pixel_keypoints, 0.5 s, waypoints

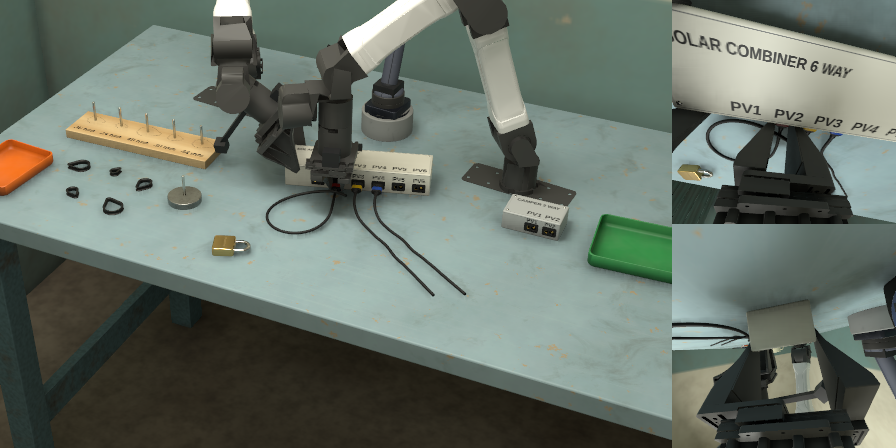R -71 -121 2021, 78 57 26, 13 -56 82, 70. L 2 -71 1986, -2 85 53, 99 9 -11, 17. Camera 1885, 1 -82 -57

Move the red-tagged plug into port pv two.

R407340500456419498465378500 L502349500514442499486437500
